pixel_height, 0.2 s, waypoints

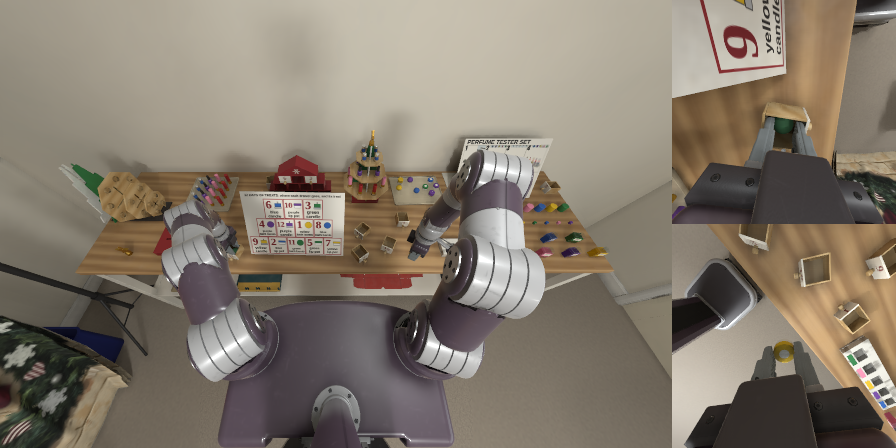R 287 750 358, 0 100 0, 48 0 88, 28. L -457 898 450, 1 100 -1, -24 -1 -97, 28. Base. Head 0 57. Camera 942, 0 84 54, 100 0 0

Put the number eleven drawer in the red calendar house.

R413252191500500500472 L231246060500499500500 B500500500
